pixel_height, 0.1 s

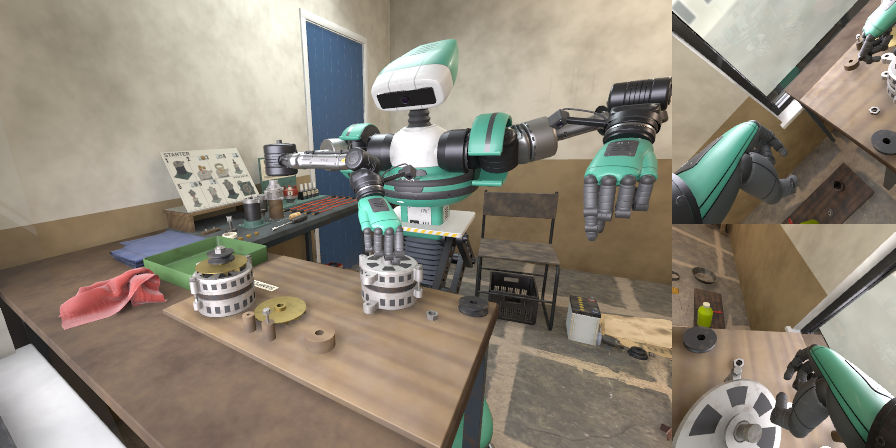R 96 246 607, 1 100 1, 22 1 -98, 10, tips 18 29 106, 18 65 108, 6 43 74, -10 40 66, -21 39 60. L 397 151 477, 1 100 0, 73 0 69, 19, tips 15 -23 124, 15 -71 125, 6 -44 74, -10 -40 66, -21 -39 60. Base. Camera 371, -1 25 97, 100 5 0

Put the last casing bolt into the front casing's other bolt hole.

R363268121499495500500t500500500i500500499m500500500r500500500l500500499 L595227221500500500501t500500500i500500500m500500500r500500499l500500500 B500500500
